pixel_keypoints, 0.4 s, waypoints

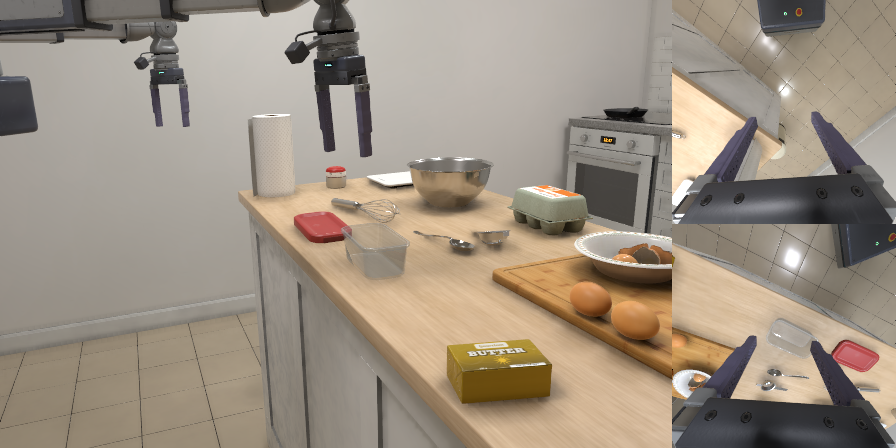R 17 -124 905, 10 94 32, -62 -19 76, 80. L -435 -271 1512, 4 96 26, -90 -8 42, 80. Camera 352, -4 -96 -26

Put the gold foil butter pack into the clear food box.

R540266309571410299536396333 L332278500
